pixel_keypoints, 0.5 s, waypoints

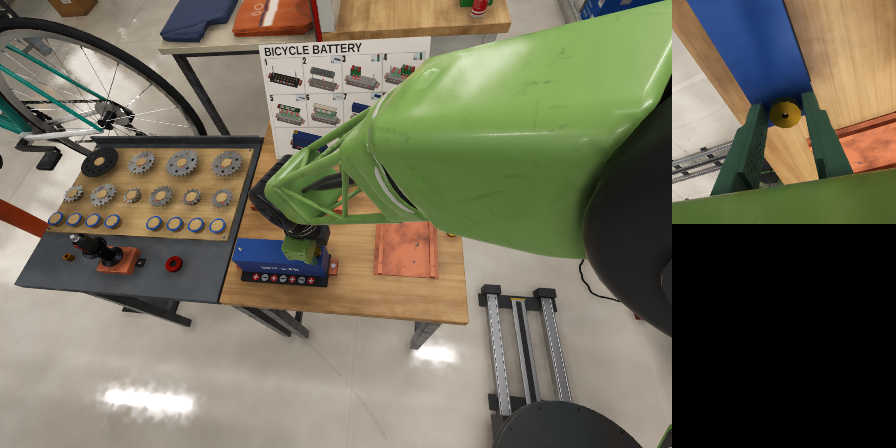R -45 65 697, 12 47 88, 25 -87 43, 34. Camera 727, -12 -47 -88

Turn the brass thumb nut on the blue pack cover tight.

R467506500481559498476526502
